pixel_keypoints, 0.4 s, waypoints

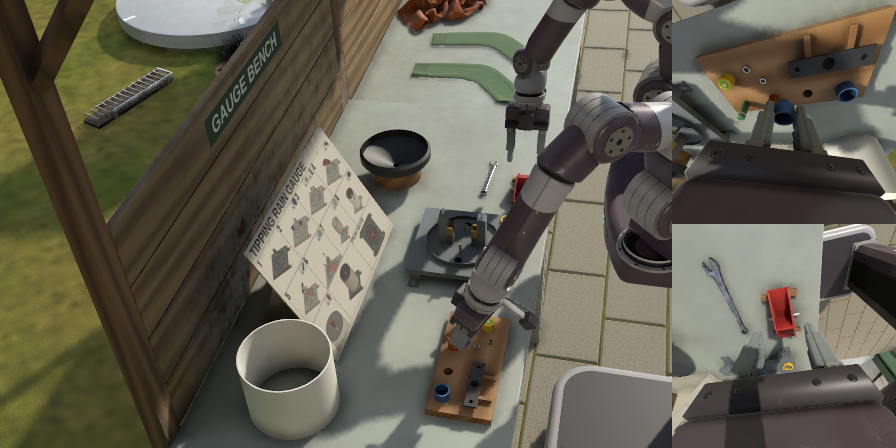R 437 -156 1967, 3 91 42, 95 10 -29, 56. L 237 207 1577, -14 62 77, -64 54 -55, 28. Base. Camera 1274, -11 -76 -64

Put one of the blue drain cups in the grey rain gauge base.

R690324500 L640552530623610536640598526 B500500500
